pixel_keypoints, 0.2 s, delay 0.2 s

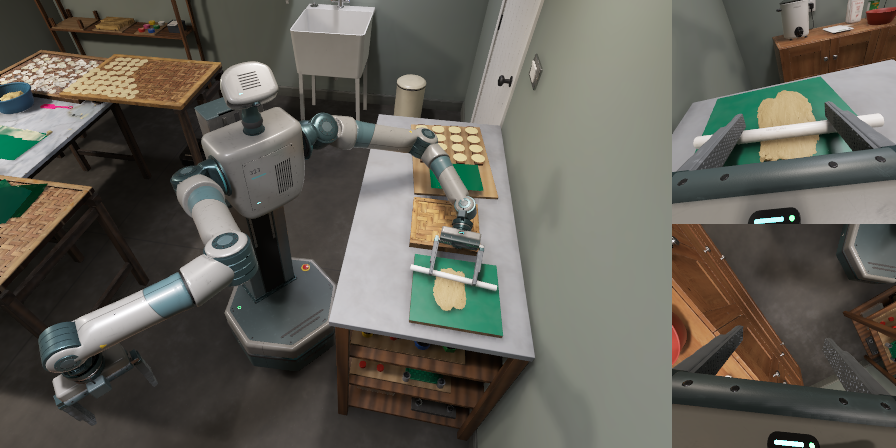R -489 400 901, 1 69 73, 79 -45 41, 128. L 382 173 1290, -29 88 -37, -95 -21 24, 128. Base. Camera 1971, -1 -69 -72

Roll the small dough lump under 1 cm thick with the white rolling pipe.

R265727500255790500320729500 L620531508591572511636588511 B500500500
